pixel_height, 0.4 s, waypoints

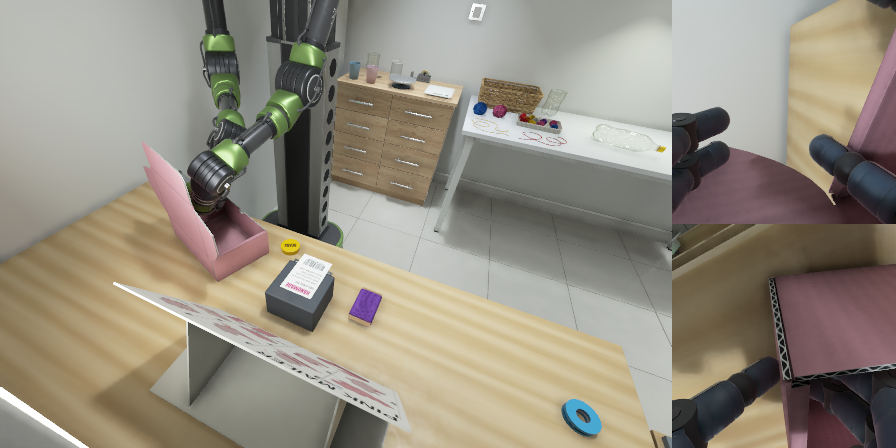R -338 572 738, -18 93 -31, 73 -9 -67, 6, tips 0 -10 143, 12 13 146, -12 13 147. L -403 503 688, -78 33 52, 28 94 -19, 48, tips 0 24 143, 12 -41 147, -12 -41 147. Base. Camera 619, 5 64 77, 100 -7 0

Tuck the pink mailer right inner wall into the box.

R209205048500500500495t500506498i500496499m500490495 L176198103501500501550t500550497i500500500m500500500 B500500500
